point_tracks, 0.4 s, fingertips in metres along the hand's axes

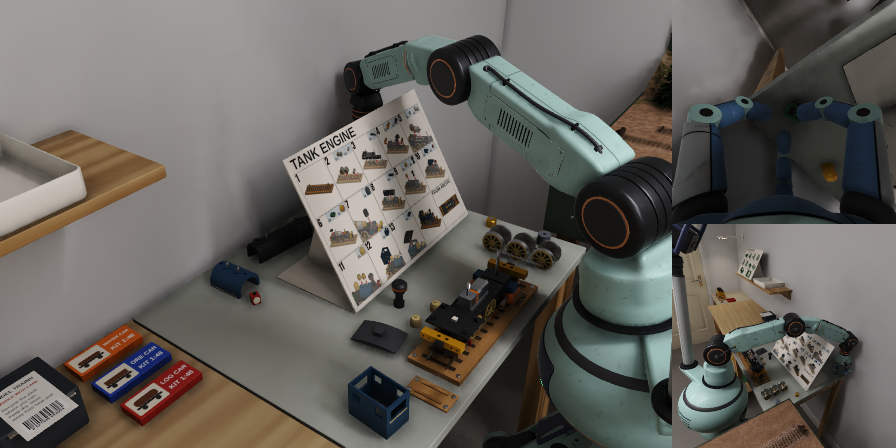R 73 -114 1566, 4 85 52, -21 52 -83, 32, tips 0 -24 132, 21 12 133, -21 12 133. Base. Camera 744, -3 -85 -52
0: (364.4, 129.8, 1.504)
1: (366.8, 171.0, 1.588)
2: (363.1, 180.7, 1.545)
3 thumb: (0.000, -0.024, 0.132)
4 index: (0.021, 0.012, 0.133)
5 middle: (-0.021, 0.012, 0.133)
base: (0.000, 0.000, 0.000)

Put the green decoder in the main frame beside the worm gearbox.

0: (366.2, 137.6, 1.511)
1: (368.6, 178.5, 1.594)
2: (364.9, 188.3, 1.551)
4 index: (0.021, 0.012, 0.132)
5 middle: (-0.021, 0.012, 0.132)
